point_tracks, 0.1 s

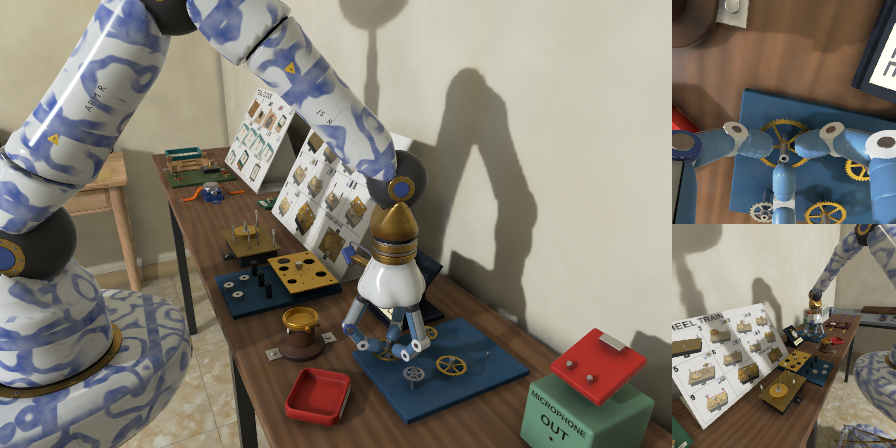R 75 179 653, 1 92 38, 99 -6 12, 20, tips 0 -18 133, 15 9 133, -15 9 132. Base. Camera 1303, -1 -92 -38
0: (390.8, 274.0, 0.608)
1: (373.7, 348.7, 0.651)
2: (400.9, 346.2, 0.656)
3: (0.000, -0.018, 0.133)
4: (0.015, 0.009, 0.133)
5: (-0.015, 0.009, 0.132)
base: (0.000, 0.000, 0.000)

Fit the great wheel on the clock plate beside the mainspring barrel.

0: (391.0, 273.9, 0.607)
1: (375.8, 348.5, 0.651)
2: (398.9, 346.3, 0.655)
3: (0.000, -0.012, 0.133)
4: (0.011, 0.006, 0.133)
5: (-0.011, 0.006, 0.132)
